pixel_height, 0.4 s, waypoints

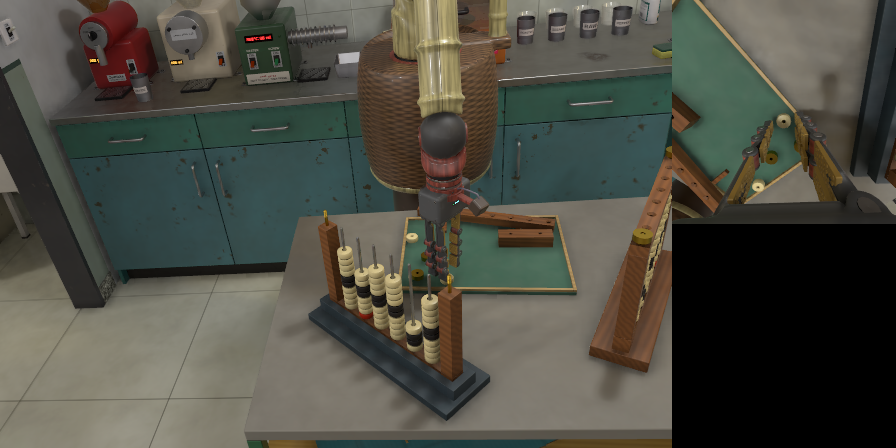R 128 724 937, 0 100 1, -75 1 -66, 35. Base. Camera 781, -7 54 84, 99 12 0

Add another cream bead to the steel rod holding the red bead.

R445271034500501500500 B501500500
